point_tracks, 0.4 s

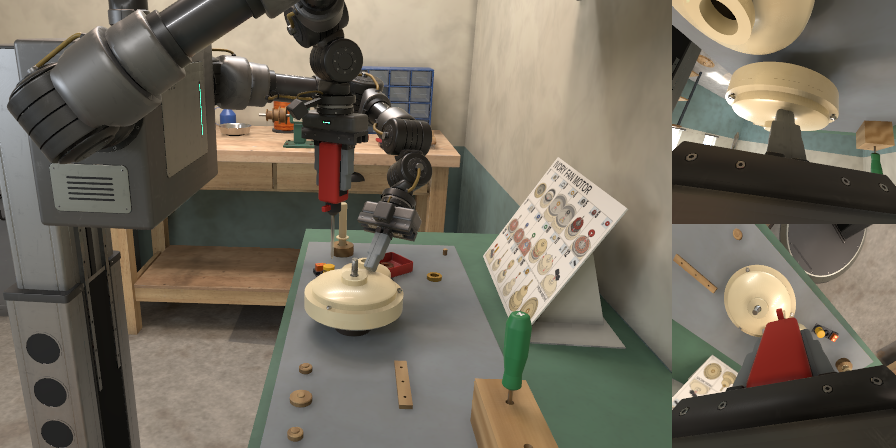R -4 -77 1032, -2 95 31, -82 -19 53, 42. L 68 76 1095, -39 85 -35, 84 18 -51, 0. Base. Camera 539, 2 -95 -32
0: (333.9, 112.2, 0.995)
1: (347.0, 182.5, 1.015)
2: (318.6, 177.3, 1.048)
10: (392.9, 209.6, 1.137)
11: (375.2, 264.0, 1.090)
12: (366.0, 261.8, 1.100)
base: (0.000, 0.000, 0.000)

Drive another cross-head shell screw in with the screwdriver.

0: (334.4, 112.3, 1.020)
1: (344.6, 180.3, 1.045)
2: (322.4, 176.2, 1.071)
10: (392.7, 211.2, 1.137)
11: (375.1, 265.8, 1.090)
12: (365.9, 263.5, 1.100)
